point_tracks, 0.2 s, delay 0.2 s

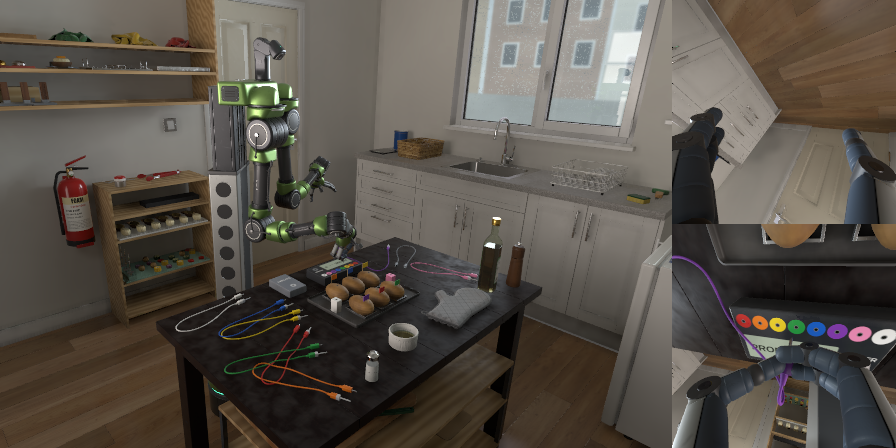R 27 132 1814, -10 74 66, -66 45 -60, 0, tips 0 -7 128, 12 1 127, -12 13 131. L -78 -174 2619, 28 54 79, -90 43 3, 126, tips 0 75 145, 12 -74 147, -12 -74 147. Base. Camera 1549, 2 -95 -32
0: (345.1, 234.1, 1.734)
1: (343.4, 254.4, 1.820)
2: (340.2, 256.9, 1.808)
3: (0.000, -0.007, 0.128)
4: (0.012, 0.001, 0.127)
5: (-0.012, 0.013, 0.131)
10: (315.2, 180.7, 2.524)
11: (310.5, 198.7, 2.622)
12: (333.0, 187.9, 2.617)
13: (0.000, 0.075, 0.145)
14: (0.012, -0.074, 0.147)
15: (-0.012, -0.074, 0.147)
base: (0.000, 0.000, 0.000)

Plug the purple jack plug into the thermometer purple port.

0: (341.3, 239.6, 1.697)
1: (339.3, 257.1, 1.792)
2: (335.1, 258.9, 1.784)
3: (0.000, -0.003, 0.127)
5: (-0.012, -0.002, 0.120)
